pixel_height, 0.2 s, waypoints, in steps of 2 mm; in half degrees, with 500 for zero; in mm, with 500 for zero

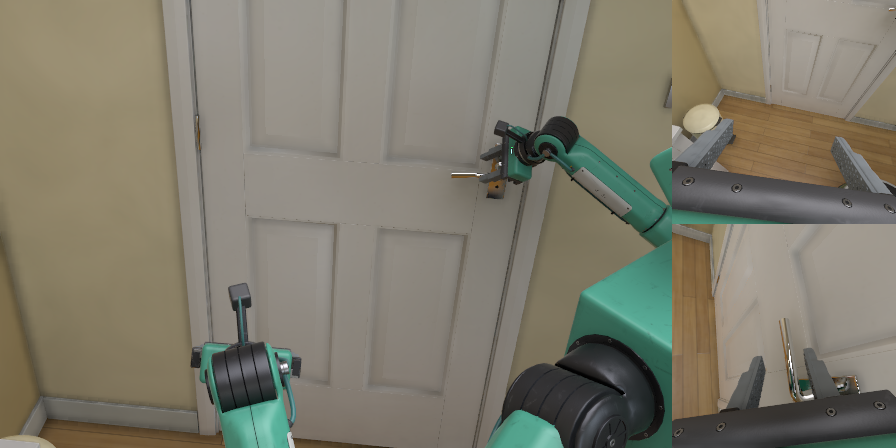R 367 868 1541, -50 66 56, 9 -61 79, 44. L -96 770 815, -8 59 80, 99 10 2, 110. Camera 1932, 2 56 83, 100 -4 0

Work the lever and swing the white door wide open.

R481166531505504492500 L246355581501501499500
